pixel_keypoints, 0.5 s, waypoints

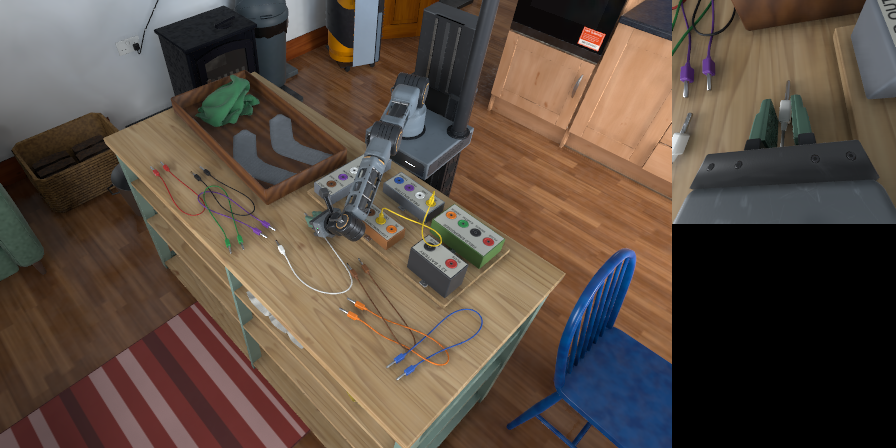R -74 -15 1557, -62 -13 78, 71 -52 48, 20. Base. Camera 1171, 1 -67 -74

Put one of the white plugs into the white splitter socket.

R499498501474494504479490498
